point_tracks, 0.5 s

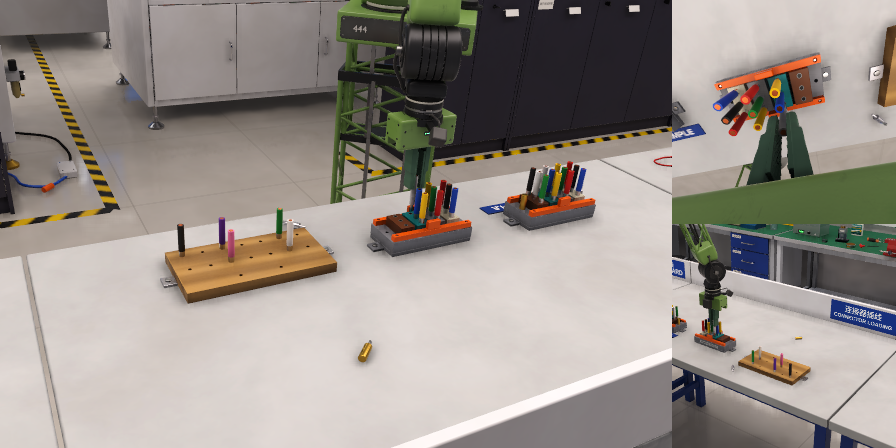R 137 -62 1195, -6 88 46, -89 16 -43, 9. Base. Camera 583, 6 -89 -46
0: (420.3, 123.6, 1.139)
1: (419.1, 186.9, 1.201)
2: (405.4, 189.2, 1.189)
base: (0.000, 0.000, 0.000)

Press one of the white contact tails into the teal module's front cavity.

0: (419.7, 129.1, 1.144)
1: (416.4, 192.2, 1.204)
2: (407.0, 193.8, 1.195)
